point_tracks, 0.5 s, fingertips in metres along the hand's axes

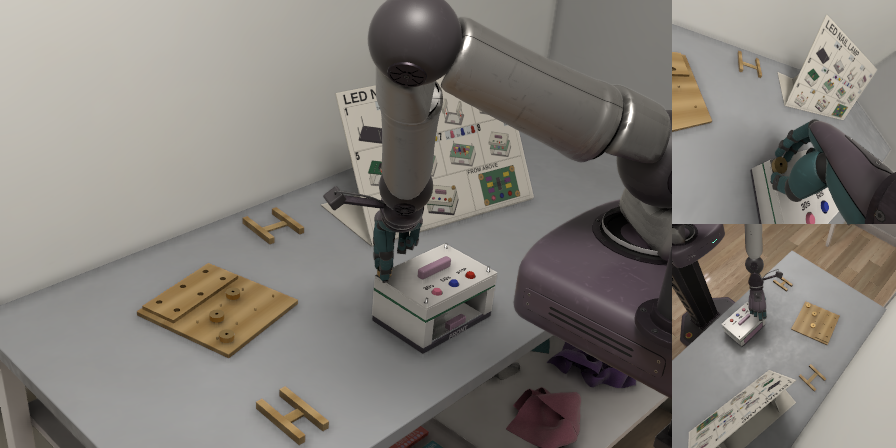R 80 71 1471, -3 87 49, 2 -49 87, 22, tips 15 26 124, 24 63 126, 6 63 125, -10 40 66, -21 39 60. Base. Camera 891, 3 -87 -49
0: (388.0, 201.5, 1.413)
1: (383.9, 273.1, 1.453)
2: (383.1, 259.5, 1.490)
3 thumb: (0.015, 0.026, 0.124)
4 index: (0.024, 0.063, 0.126)
5 middle: (0.006, 0.063, 0.125)
6 ring: (-0.010, 0.040, 0.066)
7 little: (-0.021, 0.039, 0.060)
base: (0.000, 0.000, 0.000)

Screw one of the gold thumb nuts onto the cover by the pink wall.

0: (388.3, 201.8, 1.413)
1: (377.3, 267.9, 1.467)
2: (389.4, 264.5, 1.477)
3 thumb: (0.016, 0.040, 0.121)
4 index: (0.022, 0.057, 0.124)
5 middle: (0.006, 0.058, 0.123)
6 ring: (-0.010, 0.040, 0.061)
7 little: (-0.020, 0.040, 0.055)
